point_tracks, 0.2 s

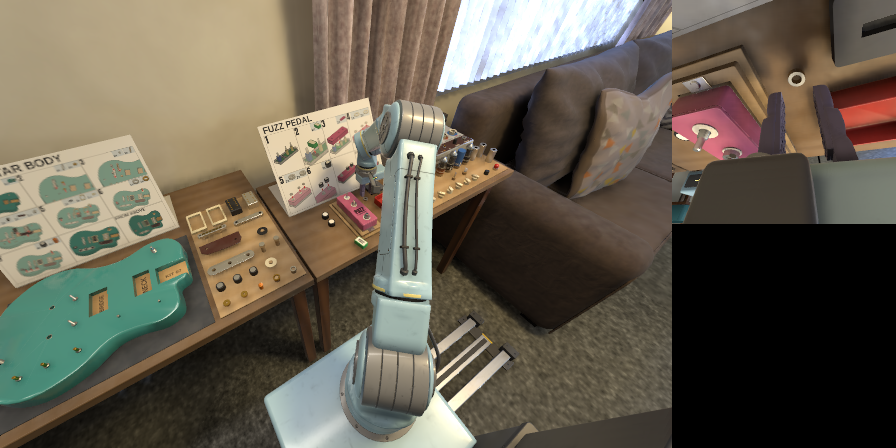R 98 -112 934, -1 69 73, 88 -34 33, 24. Camera 1447, 0 -68 -73
0: (365.7, 162.7, 0.847)
1: (357.2, 193.3, 0.927)
2: (367.8, 189.6, 0.941)

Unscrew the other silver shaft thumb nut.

0: (365.1, 159.7, 0.830)
1: (356.0, 189.9, 0.915)
2: (368.3, 188.6, 0.920)
